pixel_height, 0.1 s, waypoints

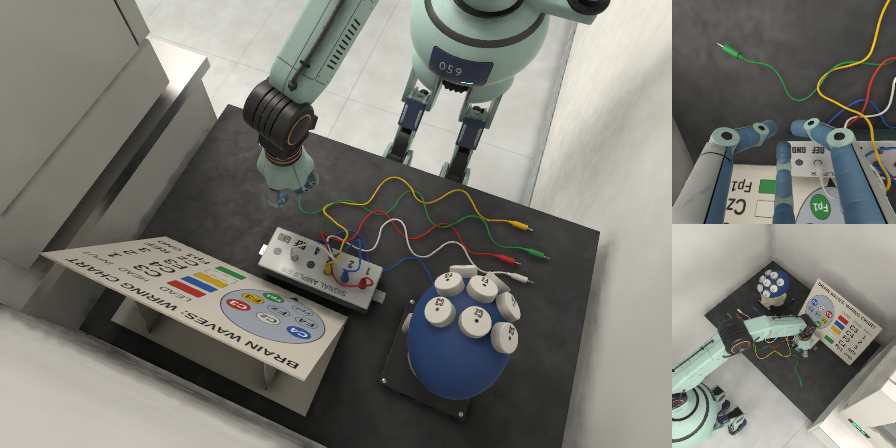R -96 724 411, -6 99 10, 54 11 -83, 20, tips 0 -18 147, 16 9 146, -16 9 146. Base. Camera 839, -1 91 42, 100 1 0

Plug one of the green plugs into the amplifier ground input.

R292173099541499528501t500500500i501500500m500500500 B500501500
